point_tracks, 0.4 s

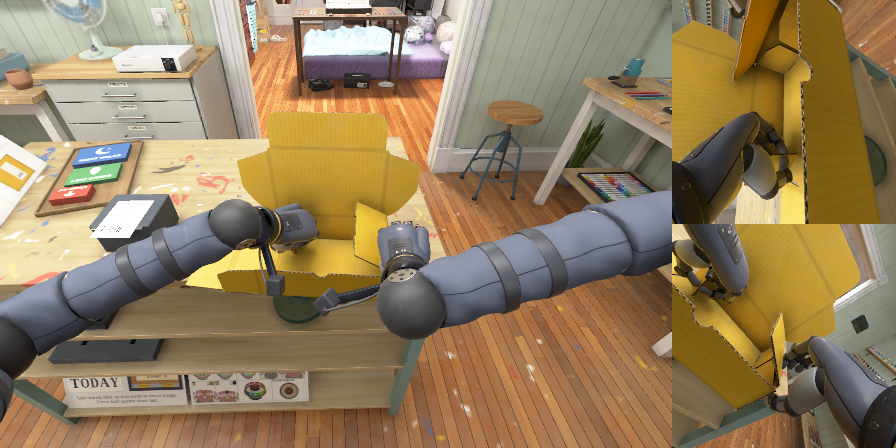R 108 67 559, 26 38 89, -8 -91 41, 45, tips 15 16 124, 20 71 124, 4 80 125, -13 81 122, -27 83 109. L -84 46 662, -19 36 91, -87 37 -33, 0, tips 15 -34 108, 20 -48 106, 7 -46 60, -10 -43 56, -22 -41 51. Base. Head -1 42. Camera 496, 0 -75 -67
0: (388.5, 238.2, 0.452)
1: (399.0, 279.0, 0.546)
2: (393.0, 243.8, 0.572)
3: (0.015, 0.016, 0.124)
4: (0.020, 0.071, 0.124)
5: (0.004, 0.080, 0.125)
6: (-0.013, 0.081, 0.122)
7: (-0.027, 0.083, 0.109)
10: (300.4, 224.4, 0.552)
11: (290.6, 246.6, 0.659)
12: (299.3, 242.9, 0.665)
13: (0.015, -0.034, 0.108)
14: (0.020, -0.048, 0.106)
15: (0.007, -0.046, 0.060)
16: (-0.010, -0.043, 0.056)
17: (-0.022, -0.041, 0.051)
base: (0.000, 0.000, 0.000)
head: (-0.019, 0.731)

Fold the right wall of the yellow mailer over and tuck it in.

0: (378.4, 239.1, 0.454)
1: (395.3, 280.3, 0.545)
2: (382.2, 241.6, 0.577)
3: (0.015, 0.013, 0.124)
4: (0.025, 0.085, 0.125)
10: (301.0, 229.2, 0.559)
11: (291.4, 251.0, 0.665)
12: (300.1, 247.3, 0.672)
13: (0.019, -0.048, 0.100)
14: (0.022, -0.041, 0.101)
15: (0.007, -0.045, 0.063)
17: (-0.021, -0.041, 0.051)
